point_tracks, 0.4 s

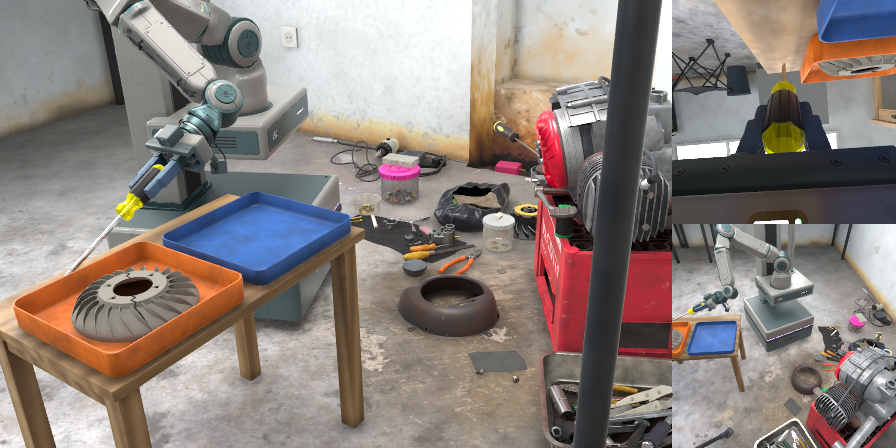R -325 -62 1211, -52 72 -47, 80 20 -57, 31. Base. Camera 952, -6 -91 -42
0: (186.9, 140.0, 1.267)
1: (134.1, 184.2, 1.225)
2: (153.4, 189.2, 1.196)
base: (0.000, 0.000, 0.000)

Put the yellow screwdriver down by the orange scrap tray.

0: (191.3, 151.1, 1.280)
1: (143.2, 199.6, 1.245)
2: (161.1, 204.7, 1.218)
